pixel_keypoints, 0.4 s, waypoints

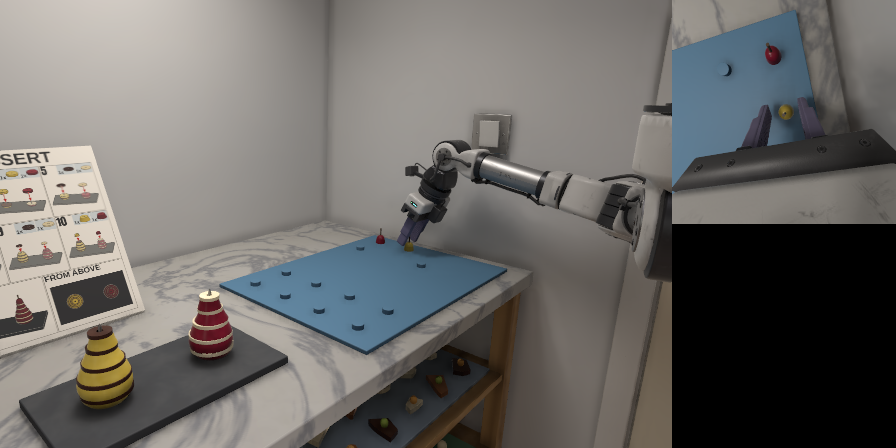R 171 32 1125, -34 79 51, 69 -17 71, 38. Base. Camera 352, 2 -97 -25

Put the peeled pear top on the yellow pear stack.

R593466503564530503578523503
